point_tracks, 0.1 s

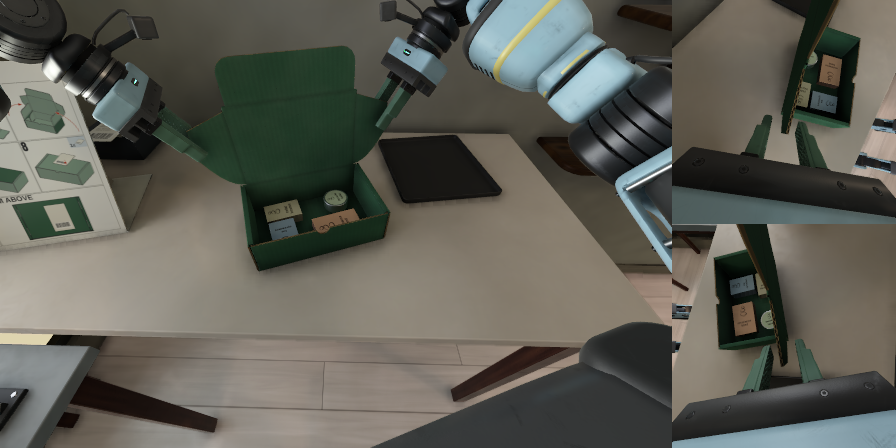R 81 -202 492, -51 70 51, -34 -70 63, 32. L -228 -127 425, 51 42 75, 35 69 -63, 34. Base. Head -17 48. Camera 398, 0 -67 -74
0: (420.6, 50.9, 0.431)
1: (384.1, 122.7, 0.476)
2: (372.0, 110.4, 0.508)
10: (110.6, 85.3, 0.335)
11: (196.0, 153.9, 0.408)
12: (195.5, 137.2, 0.442)
base: (0.000, 0.000, 0.000)
head: (-0.298, 0.839)

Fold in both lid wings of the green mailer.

0: (420.7, 50.8, 0.431)
1: (380.3, 118.6, 0.486)
2: (375.6, 113.9, 0.498)
10: (110.5, 85.3, 0.335)
11: (195.7, 148.4, 0.419)
12: (195.6, 142.2, 0.431)
base: (0.000, 0.000, -0.001)
head: (-0.299, 0.837)
